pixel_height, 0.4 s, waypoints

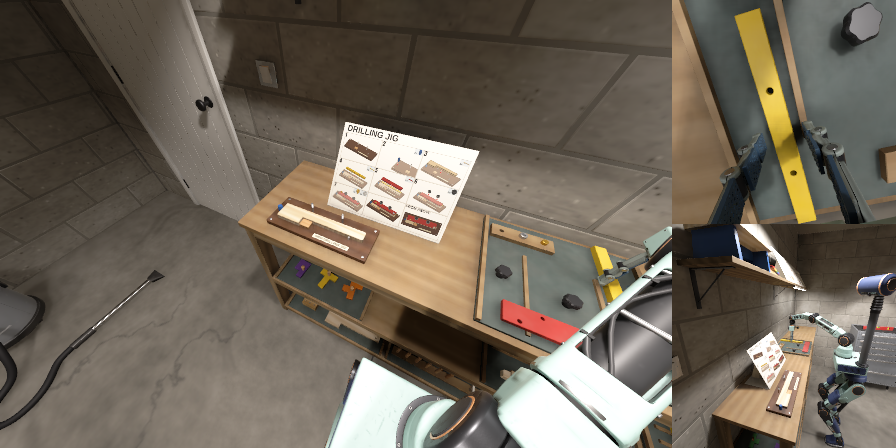R 771 559 279, 0 100 -1, -90 0 43, 52. Base. Camera 608, 0 75 66, 100 0 0

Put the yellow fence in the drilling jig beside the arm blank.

R618283040500500500466 B500500500
